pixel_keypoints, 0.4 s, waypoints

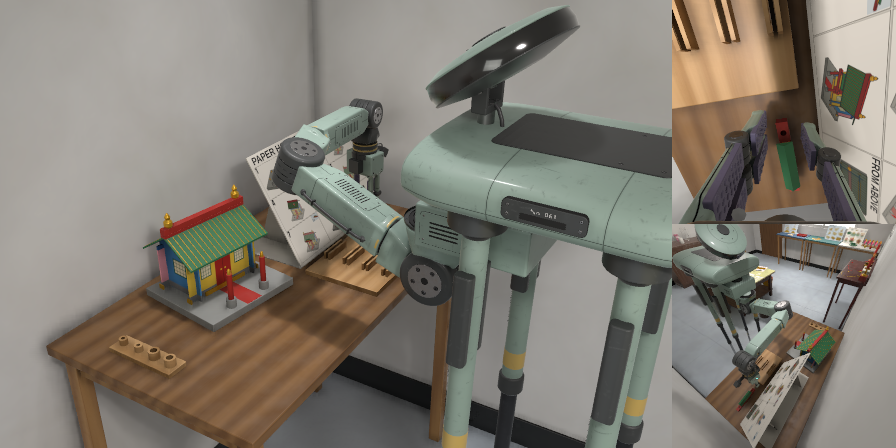R 76 -54 1857, 1 90 45, -75 -29 60, 34. Base. Camera 893, -1 -89 -45

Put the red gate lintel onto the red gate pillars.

R546398536554463538536457533 B500500500
